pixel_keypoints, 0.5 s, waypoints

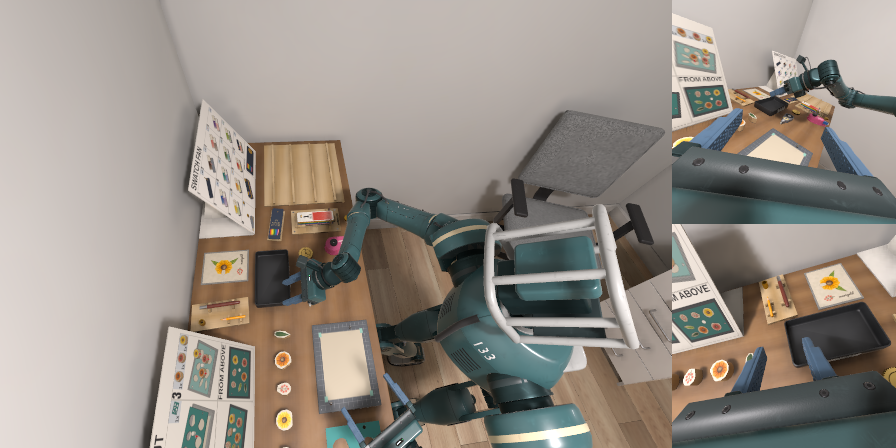R -138 195 922, -78 40 47, -10 -83 55, 51. L 71 391 732, -57 -67 48, 82 -49 29, 110. Base. Camera 1004, 7 -55 -83

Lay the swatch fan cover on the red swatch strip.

R469554553438567581451540577 L565833500 B500501500
